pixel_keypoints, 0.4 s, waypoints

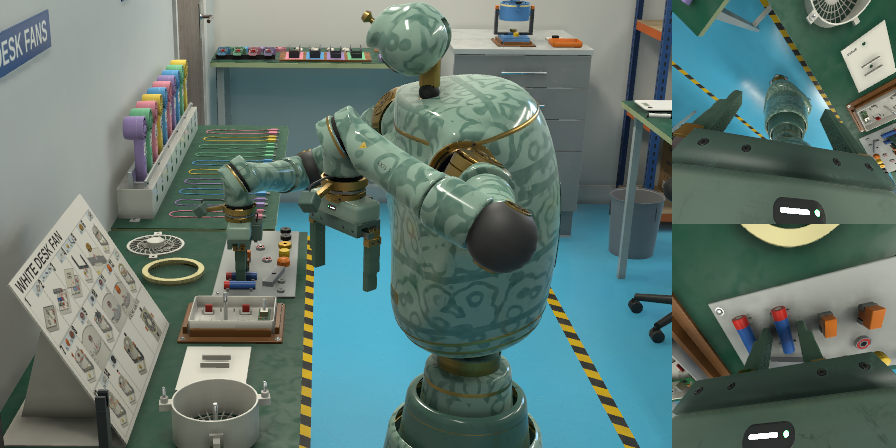R -199 103 2068, -1 94 34, -1 -34 94, 35. L 11 70 1493, -1 94 35, -64 -27 72, 110. Base. Camera 807, 1 -94 -33

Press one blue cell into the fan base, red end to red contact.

R404493501405575508407571493 L507456500 B500500500
